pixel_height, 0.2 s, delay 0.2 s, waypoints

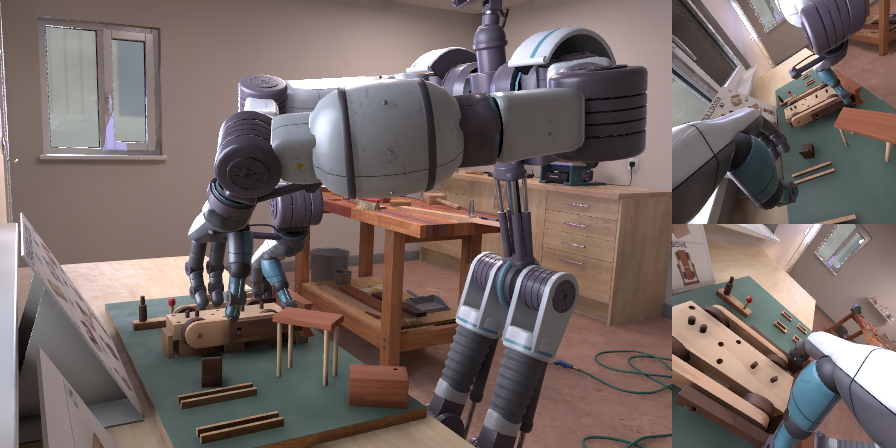R -112 355 1159, 12 99 5, -46 2 89, 119, tips 22 -24 146, 30 139 148, 6 138 150. L -162 250 843, -1 100 1, 61 1 -79, 50, tips 21 -23 153, 34 -93 155, 9 -93 154. Base. Camera 437, 0 15 99, 100 -3 0

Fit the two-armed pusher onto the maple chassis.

R275309078501500499500t500525506i499479506m500489502 L220300187500500500499t500499500i500500500m500500500 B500500500
